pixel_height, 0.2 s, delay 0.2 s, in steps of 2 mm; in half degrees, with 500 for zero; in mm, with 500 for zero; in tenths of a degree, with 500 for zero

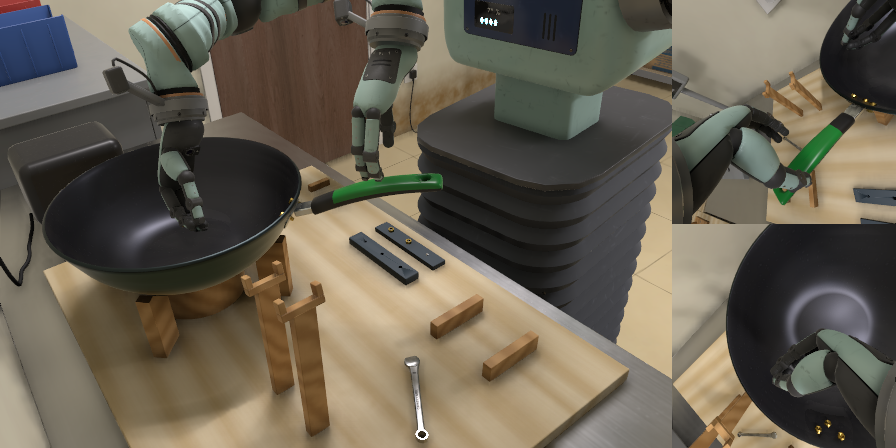R -185 359 563, 41 46 -78, -44 86 28, 0, tips 10 37 103, 18 44 104, 3 48 104. L 27 309 596, 6 99 8, 37 -10 93, 54, tips 13 -6 105, 18 -73 106, 4 -73 106. Base. Camera 1397, -4 56 83, 100 7 0

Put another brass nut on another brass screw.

R194218519t501500499i500500500m500500500 L378148548500500500501t500501500i499498500m500502500 B500500500
